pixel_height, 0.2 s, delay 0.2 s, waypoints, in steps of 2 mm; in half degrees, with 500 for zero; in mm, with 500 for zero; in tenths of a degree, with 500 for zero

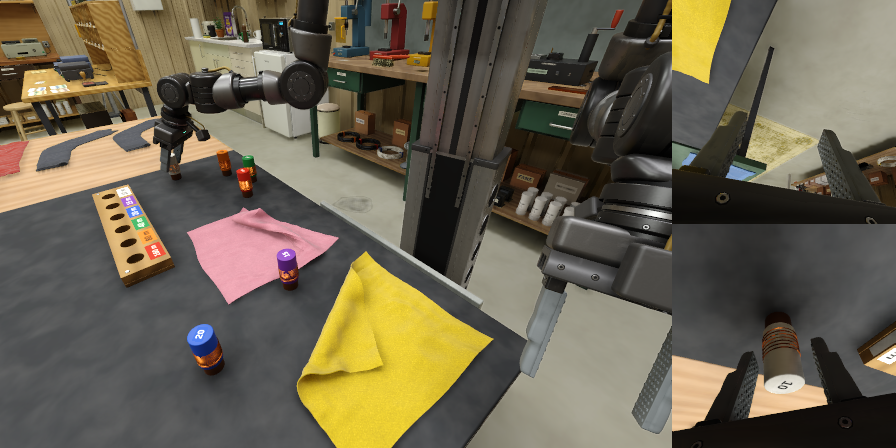R -469 339 801, -42 91 5, -11 0 -99, 49. L 191 243 126, -27 87 -42, 84 0 -54, 66. Base. Camera 1189, -1 57 82, 100 2 0

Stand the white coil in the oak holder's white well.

R170162425500500500477 L587382473501500499500 B500500500
